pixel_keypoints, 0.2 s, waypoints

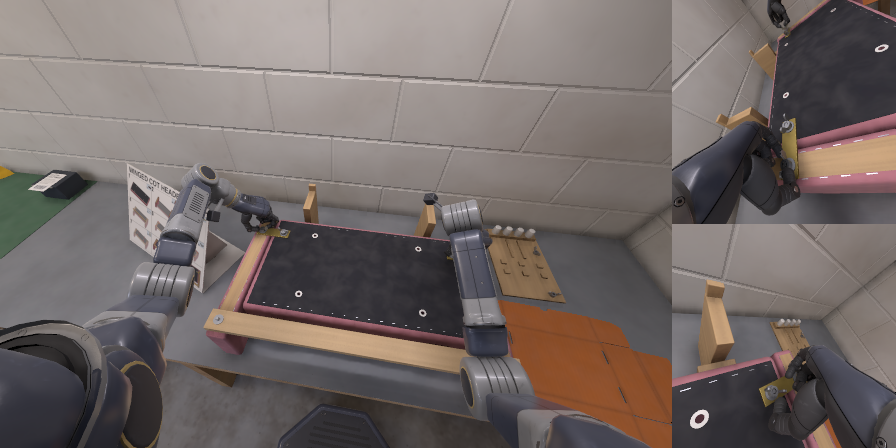R 346 73 714, 0 67 75, 86 -38 34, 18, tips 17 24 106, 17 70 108, 6 44 74, -10 40 66, -21 39 59. L -232 16 805, 1 66 75, -98 17 -13, 9, tips 21 -30 107, 18 -63 108, 6 -44 73, -10 -40 65, -22 -39 59. Base. Camera 768, 0 -67 -75

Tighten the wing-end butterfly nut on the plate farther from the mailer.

R637495500616540502623534498t500500500i500500500m500500499r500499499l500500500 L418466497421509494433504501t494503500i499497500m500500501r500500501l500500500 B500500500
